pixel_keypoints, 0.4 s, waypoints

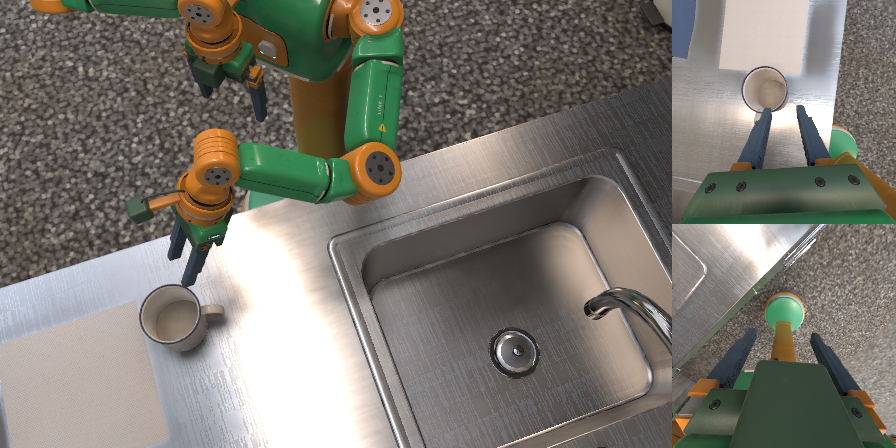R -150 -180 973, 0 36 93, -90 -41 16, 80. L -216 58 932, -35 58 73, -51 -77 38, 36. Camera 1925, 0 -36 -93

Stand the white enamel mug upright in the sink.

R384243500427335500368297500 L340486501314536499327585497
